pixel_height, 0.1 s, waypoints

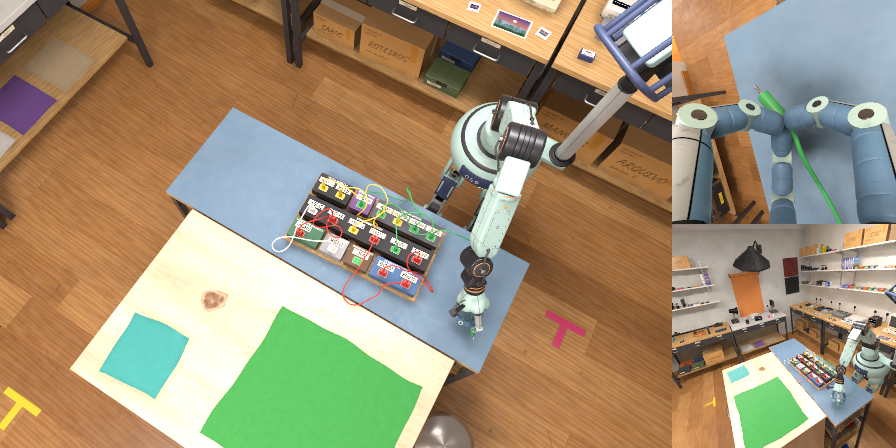R 449 1587 316, 10 82 -56, -15 57 81, 3, tips 0 -9 129, 9 3 132, -8 3 132. Base. Camera 1626, 2 92 38, 100 -2 0

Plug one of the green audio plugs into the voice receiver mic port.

R470325041500500500497t500505497i487495491m513495491 B500500500
